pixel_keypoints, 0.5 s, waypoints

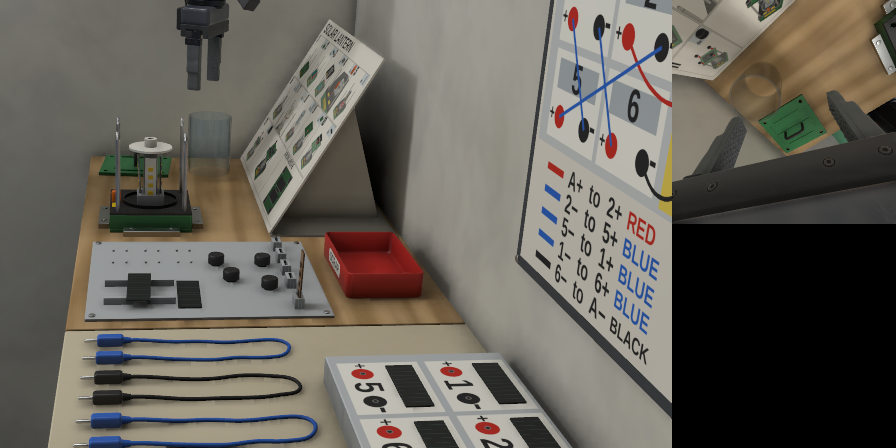R -220 -243 1668, -7 95 31, -20 29 -94, 88. Base. Camera 1283, 7 -95 -31

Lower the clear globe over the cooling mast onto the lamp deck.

R377214533382310533367328534 B500500500
